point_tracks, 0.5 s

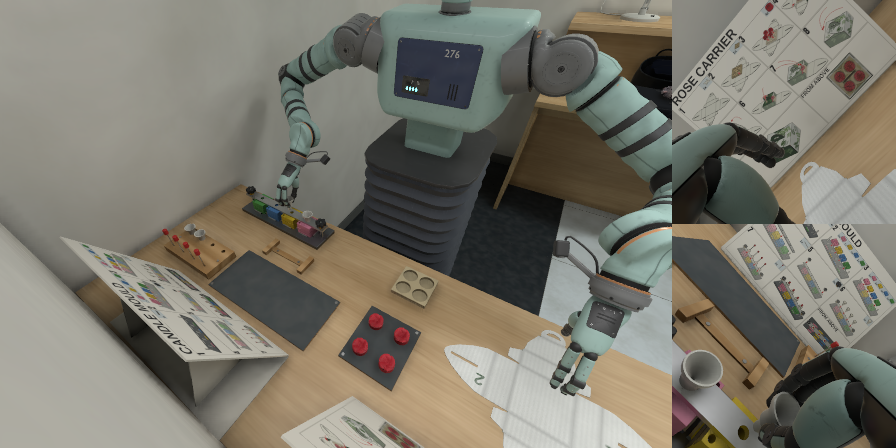R -142 -67 928, -3 78 63, -58 50 -64, 12, tips 12 28 103, 20 51 104, 5 53 104. L 355 207 476, 3 74 68, 56 -58 60, 81, tips 13 10 103, 18 -89 104, 3 -89 105. Base. Camera 1467, -3 -74 -67
0: (285.6, 165.6, 0.852)
1: (292.0, 198.6, 0.938)
2: (284.9, 203.2, 0.918)
3: (0.012, 0.028, 0.103)
4: (0.020, 0.051, 0.104)
5: (0.005, 0.053, 0.104)
10: (605.9, 314.7, 0.395)
11: (565.6, 330.2, 0.506)
12: (558.6, 384.3, 0.446)
13: (0.013, 0.010, 0.103)
14: (0.018, -0.089, 0.104)
15: (0.003, -0.089, 0.105)
base: (0.000, 0.000, 0.000)

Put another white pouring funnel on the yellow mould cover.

0: (287.2, 167.4, 0.857)
1: (292.3, 200.8, 0.939)
2: (287.8, 203.8, 0.926)
3: (0.012, 0.035, 0.101)
4: (0.020, 0.047, 0.104)
5: (0.005, 0.048, 0.103)
10: (605.5, 314.9, 0.394)
11: (565.4, 330.4, 0.506)
12: (558.3, 384.5, 0.445)
